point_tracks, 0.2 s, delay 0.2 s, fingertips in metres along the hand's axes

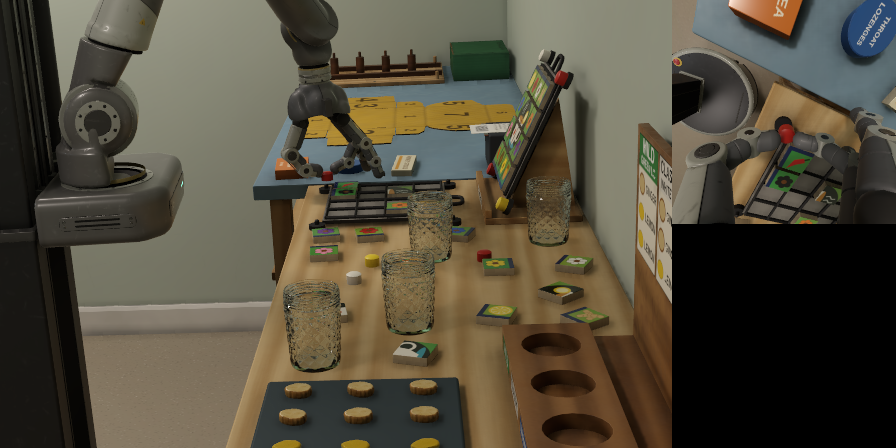R -20 -94 2094, 10 95 31, 94 -19 28, 14, tips 0 -16 158, 30 95 177, 0 21 160, -30 95 176. Base. Camera 563, -6 -95 -30
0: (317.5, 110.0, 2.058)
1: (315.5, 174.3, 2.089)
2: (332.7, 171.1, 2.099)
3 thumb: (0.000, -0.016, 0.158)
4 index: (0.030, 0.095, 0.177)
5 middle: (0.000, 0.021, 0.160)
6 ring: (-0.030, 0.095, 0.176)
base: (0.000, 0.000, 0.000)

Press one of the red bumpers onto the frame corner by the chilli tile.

0: (317.1, 110.7, 2.056)
1: (318.8, 174.3, 2.090)
2: (328.9, 172.4, 2.096)
3 thumb: (0.000, -0.006, 0.152)
5 middle: (0.000, 0.005, 0.152)
